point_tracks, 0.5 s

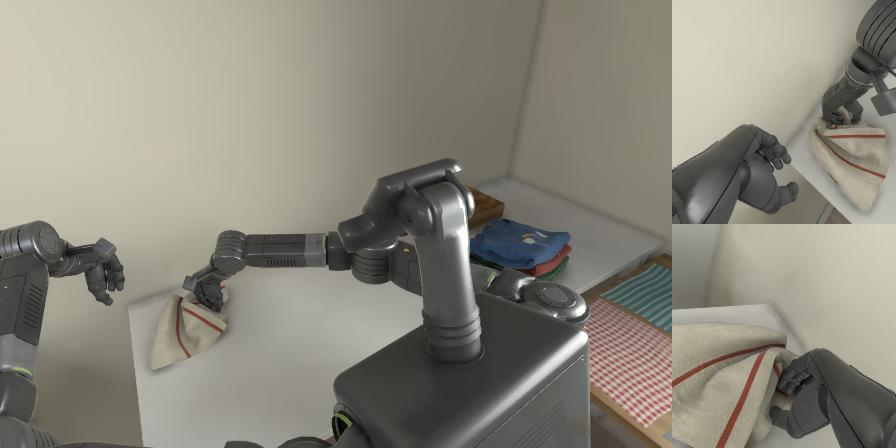R -311 202 959, 3 85 52, -82 -27 50, 25, tips 15 27 124, 21 66 125, 4 67 125, -13 68 122, -28 70 109. L -452 138 770, 4 83 56, 7 55 -83, 25, tips 15 -27 124, 21 -67 125, 4 -67 125, -12 -68 122, -28 -69 109. Base. Camera 675, -5 -86 -51
0: (201.0, 265.6, 0.896)
1: (217.3, 306.9, 0.948)
2: (205.5, 300.1, 0.970)
3: (0.015, 0.027, 0.124)
4: (0.021, 0.066, 0.125)
5: (0.004, 0.067, 0.125)
6: (-0.013, 0.068, 0.122)
7: (-0.028, 0.070, 0.109)
10: (86.8, 243.7, 0.703)
11: (106.3, 299.3, 0.751)
12: (115.5, 283.5, 0.789)
13: (0.015, -0.027, 0.124)
14: (0.021, -0.067, 0.125)
15: (0.004, -0.067, 0.125)
16: (-0.012, -0.068, 0.122)
17: (-0.028, -0.069, 0.109)
base: (0.000, 0.000, 0.000)

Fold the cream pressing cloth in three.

0: (202.0, 266.9, 0.898)
1: (218.4, 308.0, 0.950)
2: (206.5, 301.1, 0.972)
3: (0.015, 0.026, 0.124)
5: (0.004, 0.066, 0.125)
10: (86.8, 243.6, 0.703)
11: (106.3, 299.2, 0.751)
12: (115.6, 283.3, 0.789)
14: (0.021, -0.066, 0.125)
